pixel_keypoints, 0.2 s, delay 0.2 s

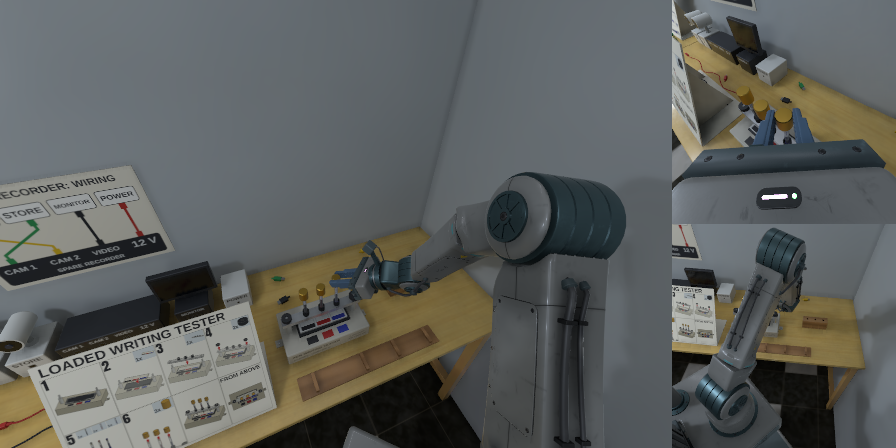R 3 153 761, -79 17 59, 41 -57 71, 24. Base. Camera 1570, 0 -78 -63

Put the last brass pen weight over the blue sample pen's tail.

R537583510498592514503579505 B500500500
